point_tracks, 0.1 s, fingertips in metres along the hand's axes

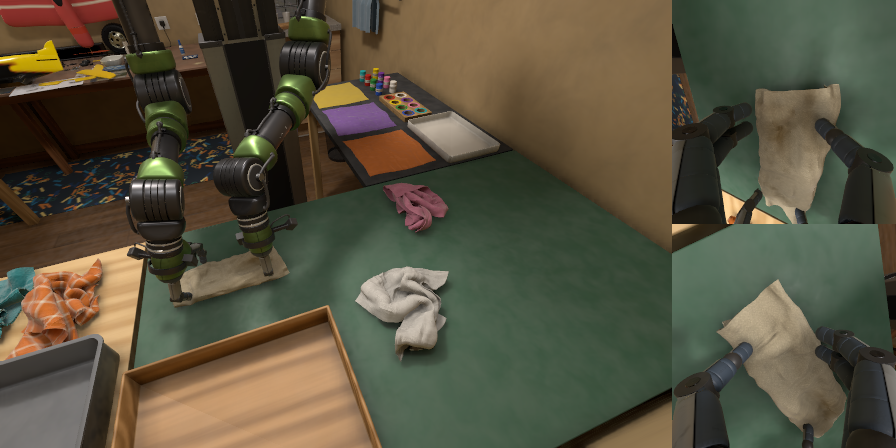R -330 121 699, -7 45 89, 6 -89 45, 69, tips 0 -44 146, 12 42 147, -12 42 147. L -172 74 736, -8 45 89, 31 86 -40, 69, tips 0 44 146, 12 -43 146, -12 -42 146. Base. Camera 600, -4 -71 -70
0: (169.8, 257.4, 0.592)
1: (186.1, 294.8, 0.679)
2: (196.7, 257.2, 0.719)
3 thumb: (0.000, -0.044, 0.146)
4 index: (0.012, 0.042, 0.147)
5 middle: (-0.012, 0.042, 0.147)
10: (256.7, 233.0, 0.629)
11: (268.3, 270.7, 0.718)
12: (260.2, 237.5, 0.754)
13 thumb: (0.000, 0.044, 0.146)
14 index: (0.012, -0.043, 0.146)
15 middle: (-0.012, -0.042, 0.146)
base: (0.000, 0.000, 0.000)

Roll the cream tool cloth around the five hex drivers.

0: (170.0, 258.4, 0.594)
1: (186.2, 295.7, 0.681)
2: (196.9, 258.0, 0.721)
10: (257.2, 234.2, 0.630)
11: (268.7, 271.8, 0.719)
12: (260.6, 238.4, 0.755)
15 middle: (-0.012, -0.043, 0.146)
